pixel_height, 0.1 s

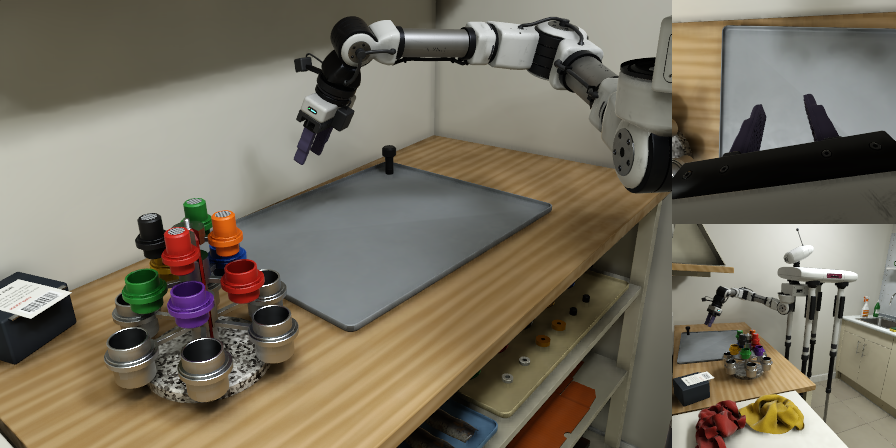R -67 359 1118, -40 89 22, 49 0 87, 48. Base. Camera 541, -2 41 91, 100 5 0

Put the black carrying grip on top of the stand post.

R323150167500507499500 B500500500
